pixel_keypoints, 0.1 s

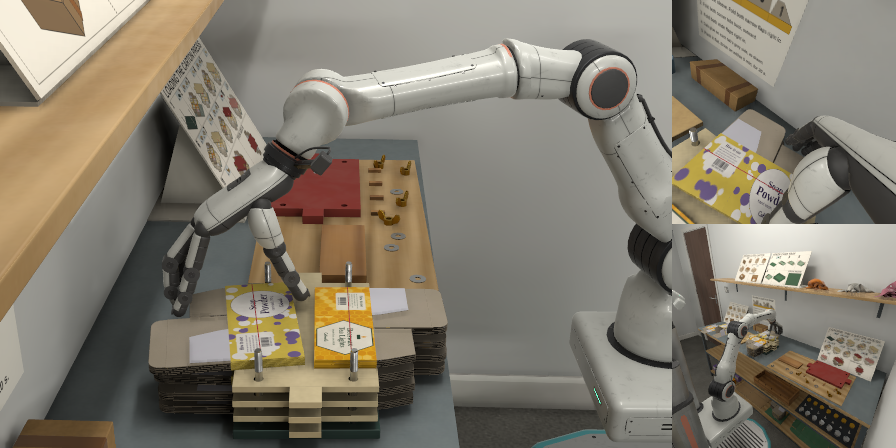R -136 103 1312, 6 96 28, -99 10 -12, 136, tips 21 -20 173, 29 153 175, 5 153 176, -18 153 171, -40 145 147. Base. Camera 759, 1 -91 -42

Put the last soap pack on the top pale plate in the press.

R396483499461592499351615500t500498500i501502499m500500500r500500500l500503497 B500500500
